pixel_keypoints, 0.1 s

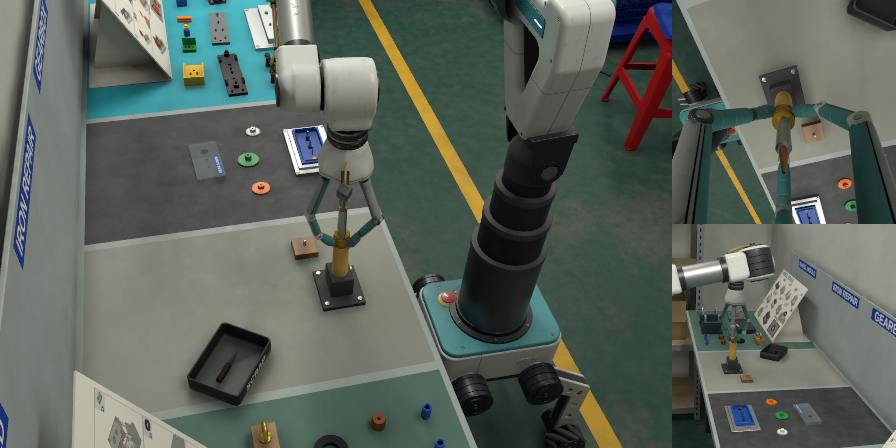R 9 21 1193, -4 72 70, -84 -39 36, 21, tips 0 -18 198, 14 9 199, -15 8 198. Camera 973, 3 -72 -69

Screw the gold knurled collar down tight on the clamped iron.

R507436499507526498502510500t500522492i471482486m527483487
